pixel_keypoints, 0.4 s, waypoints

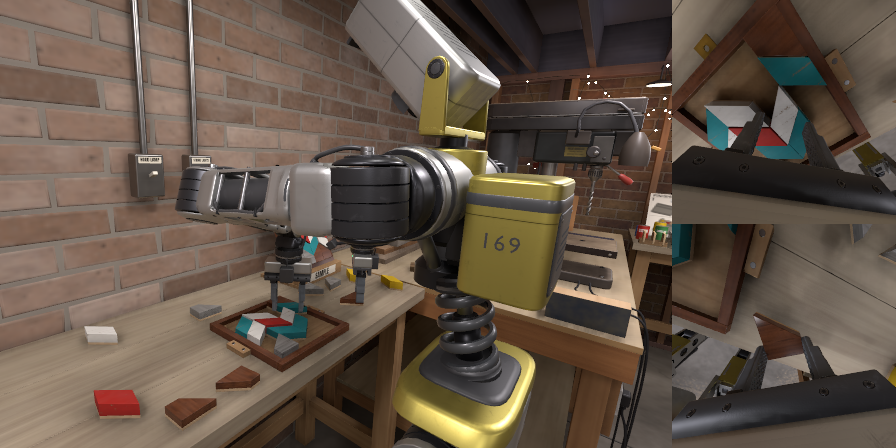R 64 192 956, -5 98 20, 2 -20 98, 49. L -121 205 873, -4 98 20, 100 4 1, 54. Base. Camera 439, 4 -98 -20

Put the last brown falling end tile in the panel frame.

R506542416499616424509603414 L425576304443665288408651330 B500500500
